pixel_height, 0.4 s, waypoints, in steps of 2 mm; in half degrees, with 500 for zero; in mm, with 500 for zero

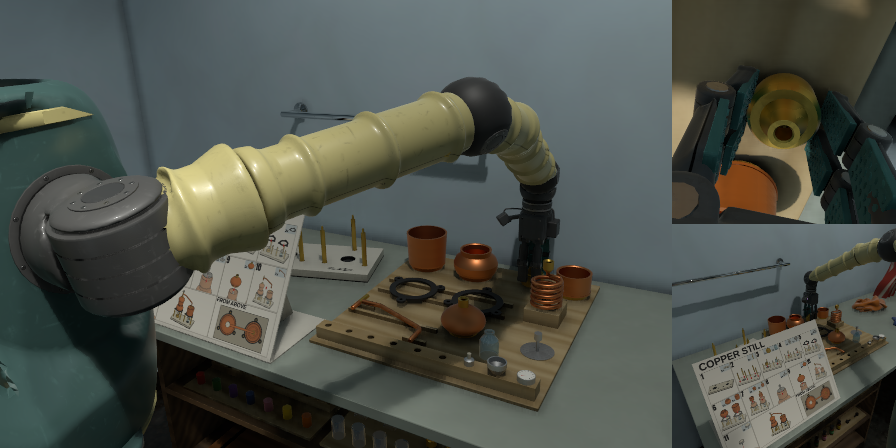R 421 596 1249, 0 100 0, 55 0 84, 47. Camera 1397, -2 34 94, 100 6 0

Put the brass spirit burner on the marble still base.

R529259414500500500490
